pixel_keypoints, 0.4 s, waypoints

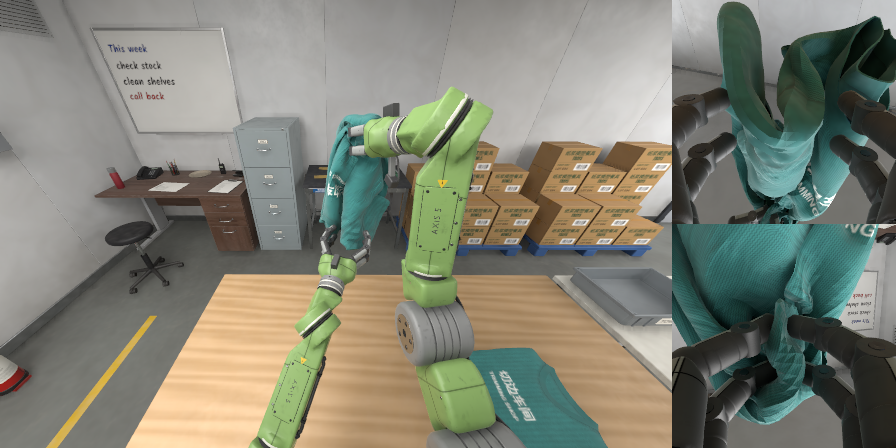R 61 -190 512, -33 -28 90, -94 19 -28, 3, tips 19 -10 145, 18 8 143, -18 9 144, -18 -10 145. L 37 34 627, 29 -68 67, -95 -16 25, 74, tips 18 45 147, 18 -45 147, -18 -45 147, -18 44 147. Base. Head 0 33. Camera 1669, 0 -84 -55

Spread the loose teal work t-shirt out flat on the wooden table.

R554368499529374498522376501t500523488i500471482m500469480r500533480 L500570500501514494522520506t500485500i500514500m500514500r500486500 B500500500 E500500
